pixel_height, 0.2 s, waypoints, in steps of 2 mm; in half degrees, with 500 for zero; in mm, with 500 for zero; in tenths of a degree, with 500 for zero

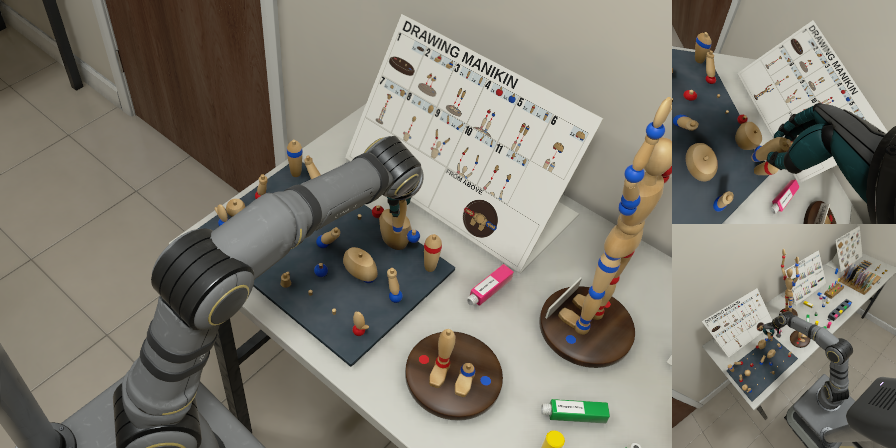R 94 906 826, 0 100 1, 38 0 92, 18, tips 13 24 104, 20 54 105, 5 54 105. Base. Camera 1885, -1 76 65, 100 1 0

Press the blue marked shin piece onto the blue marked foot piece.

R418226494499500500486t501508498i499496499m500497498 B500500500
